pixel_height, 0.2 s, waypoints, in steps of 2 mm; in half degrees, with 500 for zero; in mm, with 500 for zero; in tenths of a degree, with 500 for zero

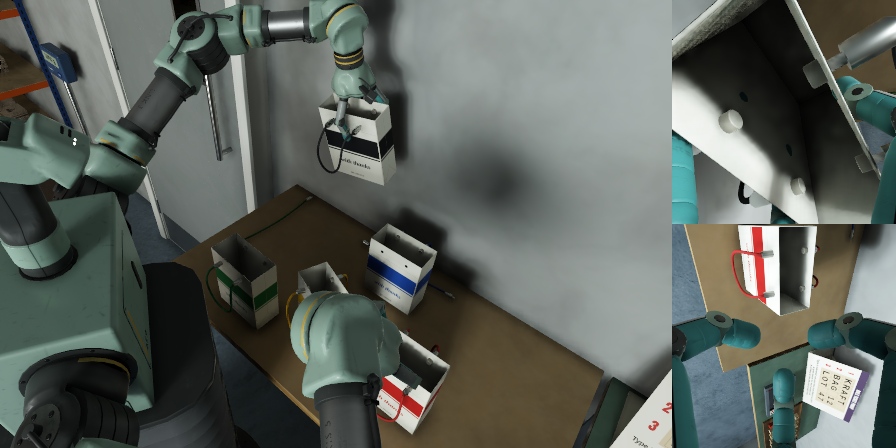R 102 581 339, 33 86 39, 86 -45 25, 40, tips 0 -28 132, 24 14 132, -24 14 132. L 83 495 880, 23 97 11, -58 22 -78, 66, tips 0 49 146, 30 -23 145, -31 -20 144. Base. Camera 1801, 4 68 73, 100 -6 0

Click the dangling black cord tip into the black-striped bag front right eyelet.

R380355609500500500501t500500500i500500500m500500500 L355142620499507511485t500487498i499503499m503509499 B500500500
